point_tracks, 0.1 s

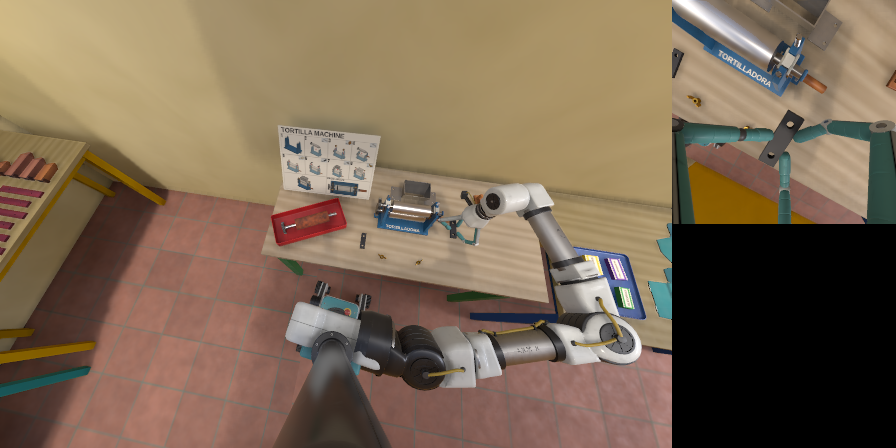R 461 29 896, -2 34 94, 99 14 -3, 28, tips 0 -22 167, 16 11 167, -17 11 167. Base. Camera 1018, -1 -36 -93
0: (467.7, 219.7, 0.783)
1: (444.3, 229.3, 0.896)
2: (456.3, 231.1, 0.895)
3: (0.000, -0.022, 0.167)
4: (0.016, 0.011, 0.167)
5: (-0.017, 0.011, 0.167)
base: (0.000, 0.000, 0.000)

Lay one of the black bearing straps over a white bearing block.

0: (462.9, 200.6, 0.778)
1: (442.0, 212.7, 0.892)
2: (450.4, 214.0, 0.891)
3: (0.000, -0.018, 0.165)
4: (0.014, 0.009, 0.166)
5: (-0.015, 0.008, 0.165)
